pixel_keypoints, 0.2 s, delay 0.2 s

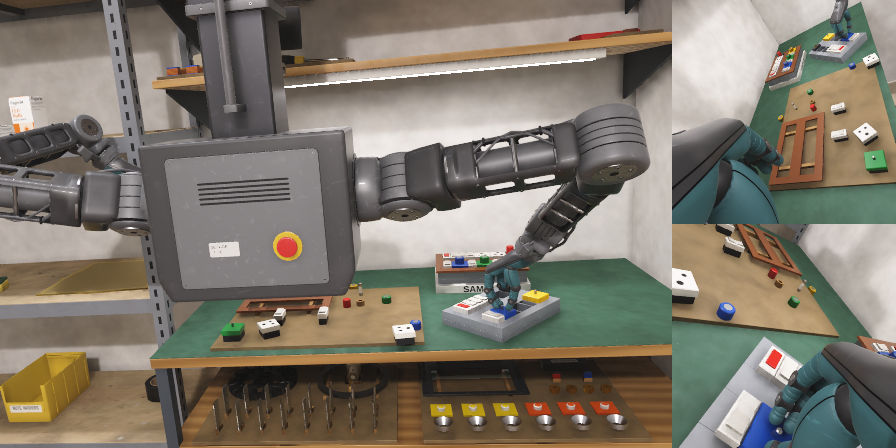R 384 184 1270, 8 98 20, -64 -10 76, 13, tips 16 32 124, 23 60 124, 6 60 124, -10 40 65. L -468 -29 1334, 8 97 22, -91 16 -38, 96, tips 15 12 123, 21 -106 124, 4 -106 125, -13 -107 122. Base. Camera 538, -8 -97 -21

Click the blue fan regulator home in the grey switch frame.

R664557499668633503661630496t500512497i499496499m500495499r500500496 L299407500281486500331476500 B500500500
